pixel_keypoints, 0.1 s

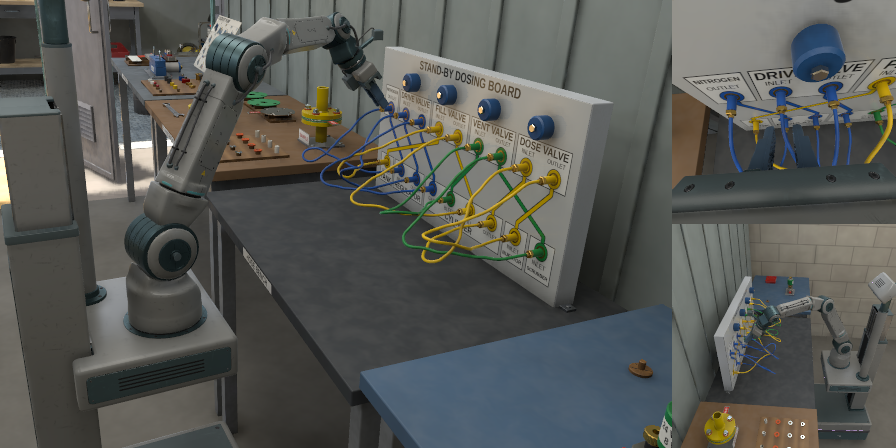R 112 -309 1645, 54 64 54, 41 36 -84, 21. Base. Camera 604, 4 -93 -37

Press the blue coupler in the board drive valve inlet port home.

R522272507 B500500500
